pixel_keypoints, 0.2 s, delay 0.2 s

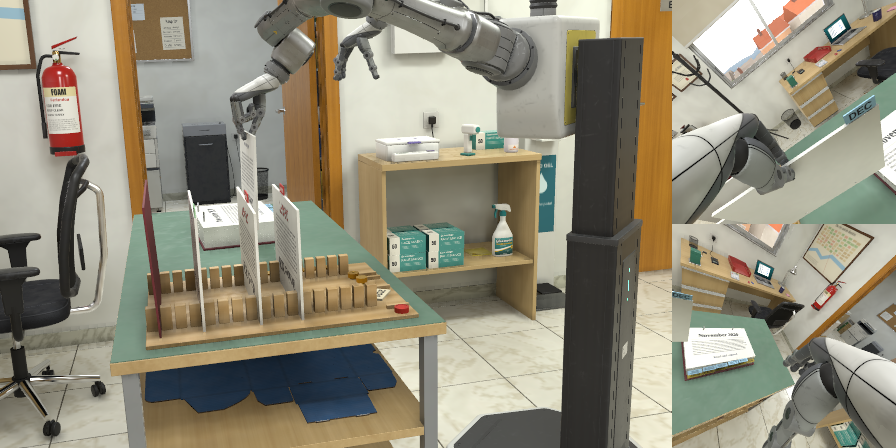R 55 -414 1994, 4 97 23, -81 -10 57, 104, tips 9 -10 133, 25 112 135, 7 113 135, -11 113 131. L -210 -214 1715, -3 98 21, 97 -2 23, 0, tips 18 -44 134, 18 -59 135, 7 -48 68, -11 -47 61. Base. Camera 1333, -3 -97 -23

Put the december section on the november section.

R517210500537276500501278500 L416291561408362556400359555t503467483i507532482m500500500r500500500 B500500500
